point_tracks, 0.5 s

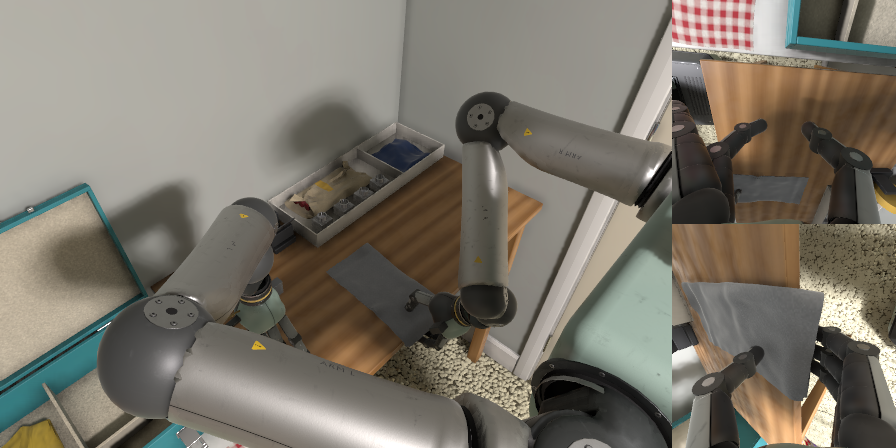R 182 208 1055, -41 28 87, 58 82 1, 47, tips 0 -33 144, 23 32 147, 0 32 147, -23 32 146. L -135 211 893, -1 69 72, -71 -52 48, 39, tips 0 30 145, 23 -102 130, 0 -27 146, -23 -103 129. Base. Camera 886, -3 -72 -69
0: (453.1, 311.9, 0.951)
1: (410.0, 306.1, 1.055)
2: (427.7, 331.0, 1.055)
3: (0.000, -0.033, 0.144)
4: (0.023, 0.032, 0.147)
5: (0.000, 0.032, 0.147)
6: (-0.023, 0.032, 0.146)
10: (255.0, 300.3, 0.806)
11: (251.8, 327.7, 0.908)
12: (272.4, 347.9, 0.879)
13: (0.000, 0.030, 0.145)
14: (0.023, -0.102, 0.130)
15: (0.000, -0.027, 0.146)
16: (-0.023, -0.103, 0.129)
base: (0.000, 0.000, 0.000)

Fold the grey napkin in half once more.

0: (455.8, 312.2, 0.945)
1: (413.7, 308.5, 1.048)
2: (428.4, 329.2, 1.049)
3: (0.000, -0.027, 0.145)
4: (0.023, 0.025, 0.147)
5: (0.000, 0.025, 0.147)
6: (-0.023, 0.026, 0.146)
10: (254.9, 300.4, 0.806)
11: (251.7, 327.7, 0.908)
12: (272.3, 348.0, 0.879)
14: (0.023, -0.102, 0.129)
